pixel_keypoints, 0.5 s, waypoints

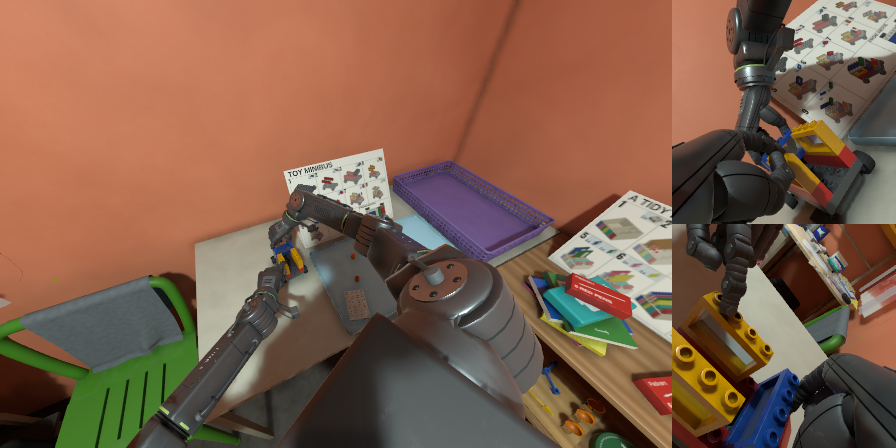R -194 82 799, -8 64 77, -87 33 -37, 16, tips 11 19 104, 13 57 105, 5 37 53, -8 36 47, -18 35 43. L -172 174 695, -3 31 95, 5 95 -31, 0, tips 28 -66 79, 25 -93 101, 4 -34 54, -8 -32 49, -18 -31 46. Base. Head -50 44. Camera 1427, 0 -72 -69

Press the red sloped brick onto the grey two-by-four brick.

R441500500451529502439536497t500496500i500504500m500500500r500500500l500499501 L434577504444588503444578503t500500501i498511504m500500500r500500500l500500500 B500500500
